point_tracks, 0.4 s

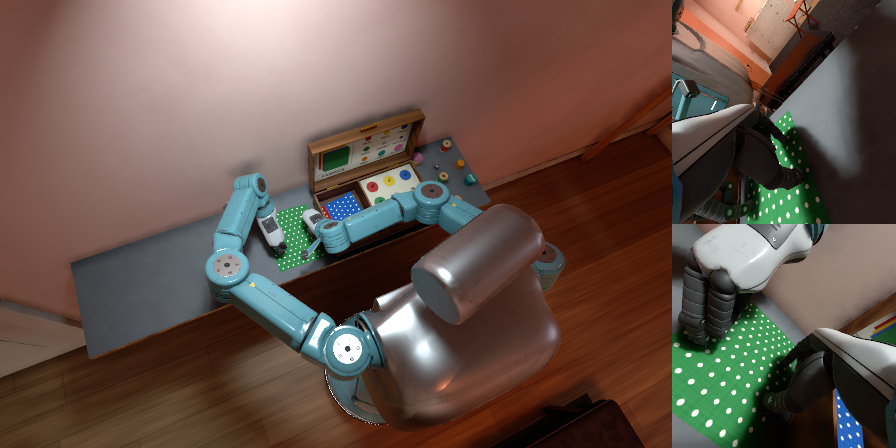R -79 22 1202, -9 37 92, -42 -86 30, 31, tips 15 15 124, 15 78 126, 6 43 74. L -180 56 1177, 3 32 95, -51 -81 29, 30, tips 15 -16 124, 15 -78 126, 7 -44 74. Base. Camera 1136, 9 -38 -92
0: (311.2, 215.0, 1.091)
1: (313.1, 237.1, 1.194)
2: (306.6, 223.1, 1.209)
3: (0.015, 0.015, 0.124)
4: (0.015, 0.078, 0.126)
5: (0.006, 0.043, 0.074)
10: (268.3, 229.4, 1.064)
11: (272.3, 234.6, 1.185)
12: (279.9, 248.2, 1.170)
13: (0.015, -0.016, 0.124)
14: (0.015, -0.078, 0.126)
15: (0.007, -0.044, 0.074)
base: (0.000, 0.000, 0.000)

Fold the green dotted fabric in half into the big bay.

0: (311.9, 217.2, 1.092)
1: (313.1, 237.6, 1.197)
2: (307.9, 226.3, 1.209)
3: (0.015, 0.022, 0.124)
4: (0.015, 0.071, 0.126)
10: (269.0, 231.3, 1.065)
11: (274.4, 239.0, 1.183)
12: (279.1, 247.4, 1.174)
13: (0.015, -0.021, 0.124)
14: (0.015, -0.071, 0.126)
